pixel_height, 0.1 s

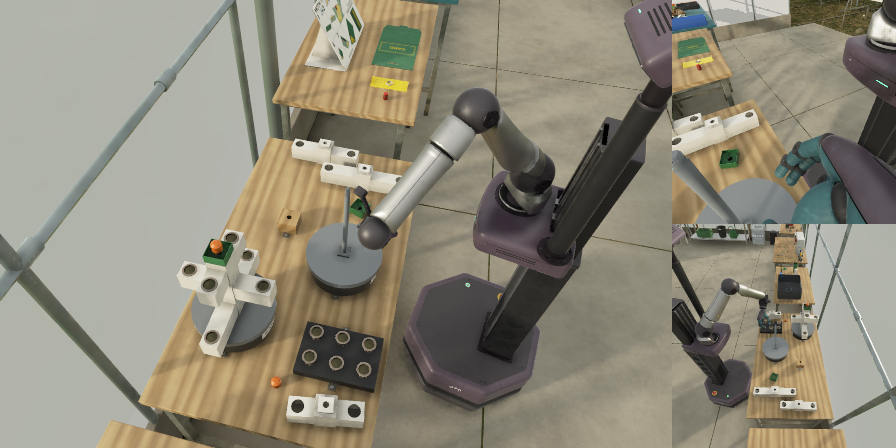R 113 1028 836, -40 79 46, 84 11 53, 43, tips 15 19 125, 24 77 125, 6 77 125, -10 40 66, -22 39 59. Base. Camera 1359, 2 78 63, 100 -2 0

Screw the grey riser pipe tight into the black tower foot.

R366215375470521495496t500502500i500496500m500496499r500500499l500501499 B500500500
